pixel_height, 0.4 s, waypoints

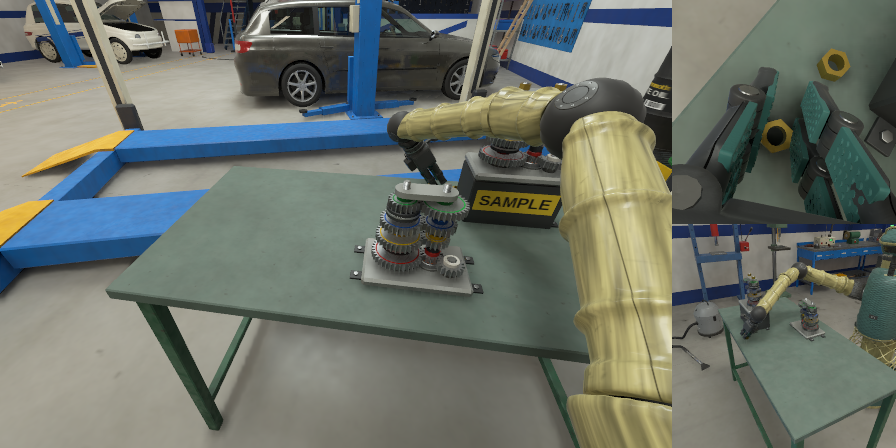R 328 452 893, 60 79 13, 21 0 -98, 21. Base. Head -11 35. Camera 483, 0 58 82, 100 0 0

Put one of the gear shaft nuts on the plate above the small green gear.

R435175042500500500490 B500500500
